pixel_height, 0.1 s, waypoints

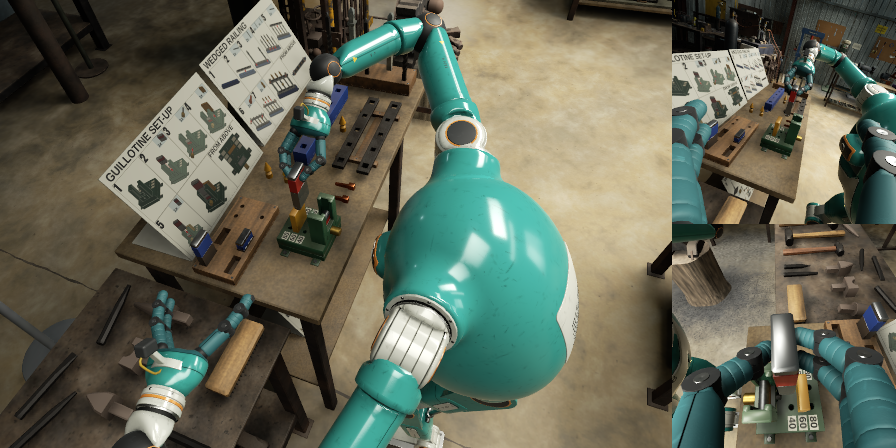R -137 731 718, -31 58 -75, -93 -1 38, 12, tips 0 -15 145, 12 14 147, -12 14 146. L -254 641 354, 17 7 98, 97 -20 -15, 126, tips 0 75 145, 12 -74 147, -12 -74 147. Base. Camera 982, -5 79 62, 100 7 0

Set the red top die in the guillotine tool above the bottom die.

R310172250500499500489t500532481i500473486m500474487 L203302341500501500500 B499499500
